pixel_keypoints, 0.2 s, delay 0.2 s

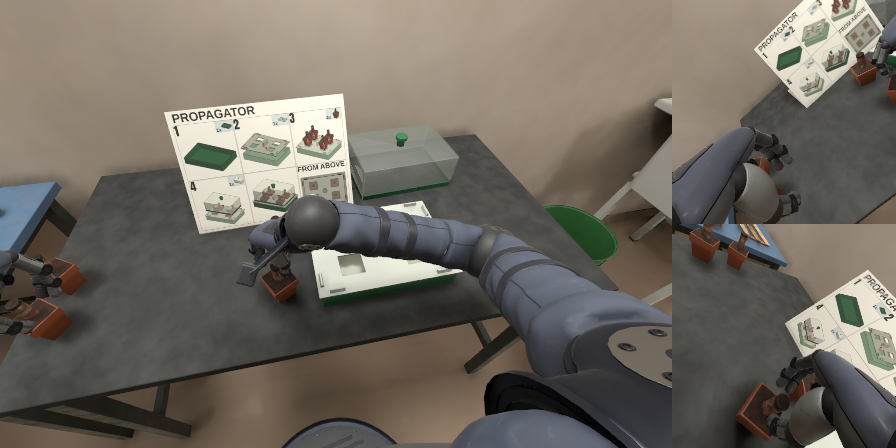R -121 84 567, 0 66 75, -76 -49 43, 34, tips 15 23 124, 24 73 125, 6 73 125, -10 40 66, -21 39 59. L -407 113 388, 0 65 76, 8 75 -65, 34, tips 15 -22 124, 24 -72 126, 6 -71 125, -10 -41 66, -21 -39 60. Base. Head -20 49. Camera 591, 0 -66 -75

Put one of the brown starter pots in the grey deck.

R429512523447577524432559515t500506500i500494500m500494500r500500500l501501499 Lt500500500i500501500m500501500l500500500
